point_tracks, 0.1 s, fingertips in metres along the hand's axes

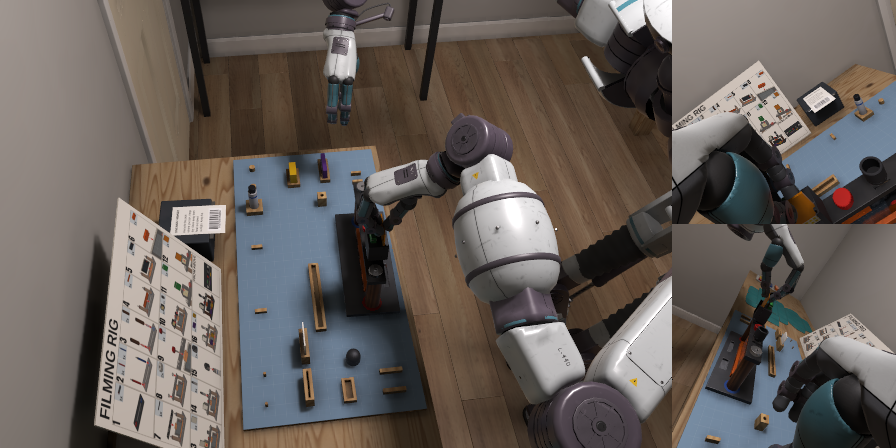R 11 -251 1429, -5 76 65, -16 64 -75, 35, tips 21 30 153, 34 86 154, 9 86 155. L 88 -2 1194, -10 62 77, 99 1 13, 0, tips 21 -49 152, 33 -67 154, 9 -66 154. Base. Camera 1167, 1 -61 -79
0: (343.1, 59.4, 1.350)
1: (341.7, 103.2, 1.449)
2: (337.9, 115.8, 1.408)
3 thumb: (0.021, 0.030, 0.153)
4 index: (0.034, 0.086, 0.154)
5 middle: (0.009, 0.086, 0.155)
10: (393.7, 177.8, 1.101)
11: (387.7, 221.9, 1.196)
12: (377.1, 221.8, 1.193)
13 thumb: (0.021, -0.049, 0.152)
14 index: (0.033, -0.067, 0.154)
15 middle: (0.009, -0.066, 0.154)
base: (0.000, 0.000, 0.000)

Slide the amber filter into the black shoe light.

4 index: (0.034, 0.085, 0.154)
10: (393.5, 178.9, 1.104)
11: (387.6, 222.8, 1.198)
12: (377.0, 222.7, 1.195)
13 thumb: (0.023, -0.062, 0.148)
14 index: (0.032, -0.061, 0.152)
15 middle: (0.008, -0.059, 0.151)
